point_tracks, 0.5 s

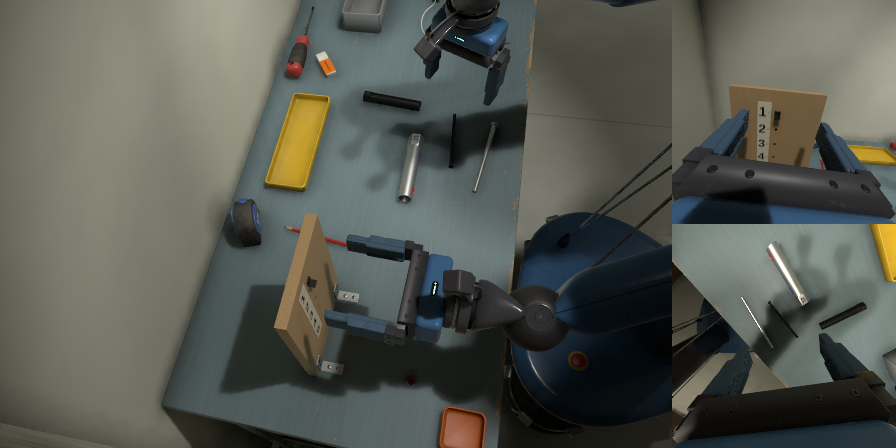R 196 -224 857, 10 46 88, -80 -49 35, 94. L 13 70 676, -96 -17 22, 26 -84 49, 94. Base. Camera 836, -12 -46 -88
0: (469.1, 19.2, 0.751)
1: (493.0, 94.5, 0.837)
2: (428.7, 65.7, 0.876)
10: (443.1, 298.8, 0.649)
11: (356.5, 240.1, 0.703)
12: (333.5, 322.0, 0.648)
base: (0.000, 0.000, 0.000)

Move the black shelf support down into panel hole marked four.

0: (469.1, 19.2, 0.751)
1: (493.0, 94.5, 0.837)
2: (428.7, 65.6, 0.876)
10: (441.5, 302.9, 0.649)
11: (352.6, 244.6, 0.698)
12: (332.9, 330.5, 0.649)
